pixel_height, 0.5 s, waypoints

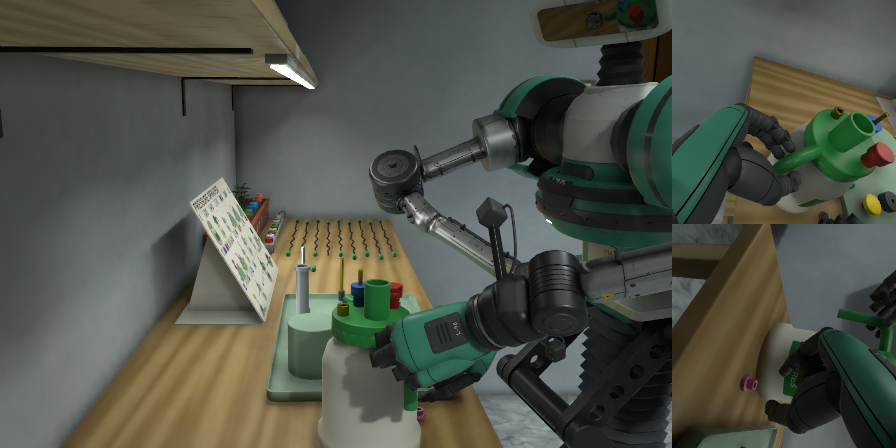R 141 421 840, -74 64 19, -25 1 -97, 18, tips 15 23 125, 15 70 125, 6 44 74, -10 40 66, -22 39 59. L 88 294 692, -8 57 82, 96 -17 22, 21, tips 15 -29 124, 24 -65 125, 6 -65 125, -10 -41 66, -22 -40 59. Base. Camera 474, 0 20 98, 100 -1 0

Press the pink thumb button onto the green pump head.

R425397037500500500487t501512498i501490498m500500500r500500500l501499500 L406347180t500501499i500500500m500500500r500500499l500500500 B500500500
